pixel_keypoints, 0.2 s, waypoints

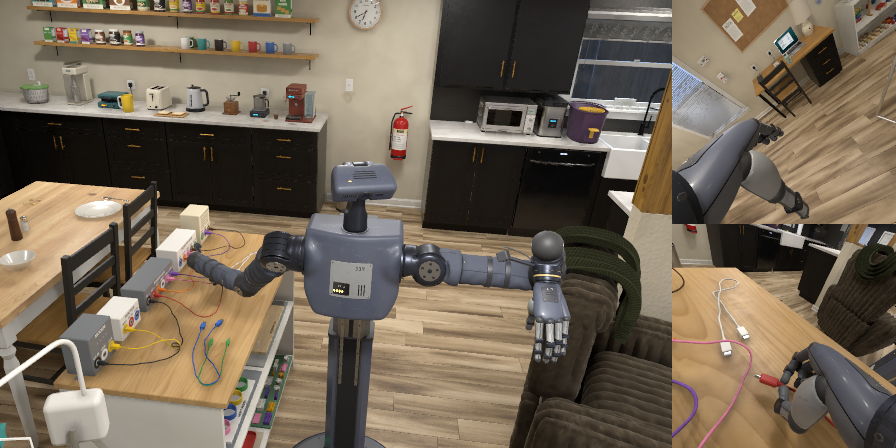R -488 259 2205, -16 70 70, 94 -12 33, 0, tips 17 36 106, 20 52 108, 6 44 68, -10 41 61, -21 40 54. L 460 270 1192, -4 91 42, 11 -41 90, 96, tips 15 12 123, 21 -106 124, 4 -106 125, -13 -107 122, -28 -104 102. Base. Camera 1198, 4 -91 -42

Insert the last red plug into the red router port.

R386559498384586498388585498t500502499i500497499m500500500r500500500l500500500 L707607500 B500500500
